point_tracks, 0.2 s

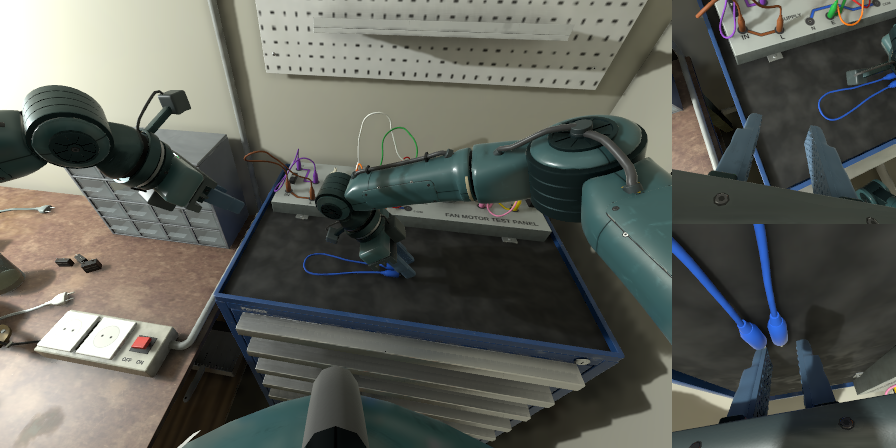R 139 80 566, 65 60 46, 11 -68 73, 24. L -177 -41 467, 40 25 88, 74 48 -47, 40. Base. Head 0 43. Camera 1424, 0 -73 -68
0: (369.5, 227.6, 0.510)
1: (407.1, 273.2, 0.550)
2: (405.6, 255.6, 0.581)
10: (154.5, 165.7, 0.361)
11: (235.8, 206.0, 0.453)
12: (214.9, 189.5, 0.481)
base: (0.000, 0.000, 0.000)
head: (-0.001, 0.752)

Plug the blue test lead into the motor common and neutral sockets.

0: (362.0, 227.0, 0.512)
1: (400.0, 272.4, 0.552)
2: (398.9, 254.9, 0.583)
10: (154.3, 165.8, 0.361)
11: (235.8, 206.1, 0.453)
12: (214.8, 189.6, 0.481)
